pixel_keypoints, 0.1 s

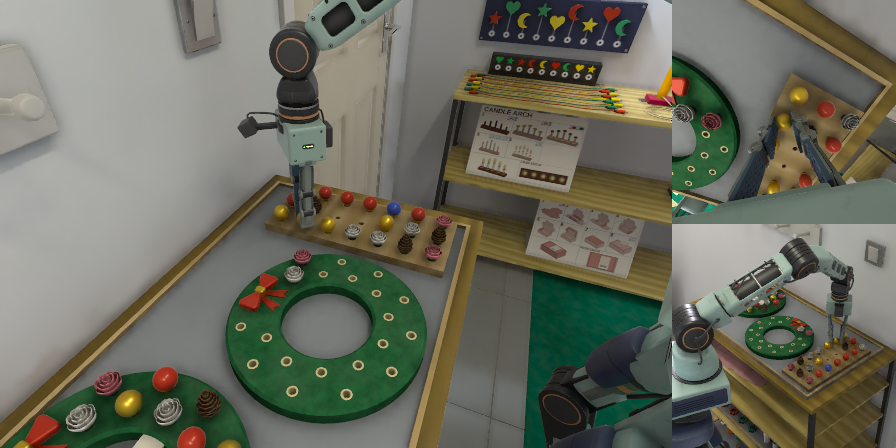R -59 -23 731, -1 80 60, -33 -57 76, 25. Base. Camera 471, 1 -81 -59

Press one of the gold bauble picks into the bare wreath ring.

R464392500470488505465472495 B500500500
